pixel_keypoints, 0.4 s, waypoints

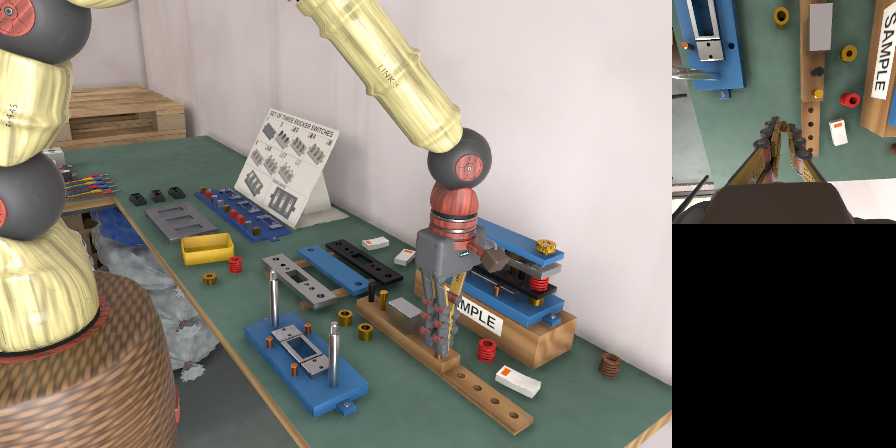R 160 171 773, 0 92 38, 84 -21 51, 10. Base. Camera 570, 2 -92 -38

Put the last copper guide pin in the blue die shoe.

R514549582506649582517644574 B500500500
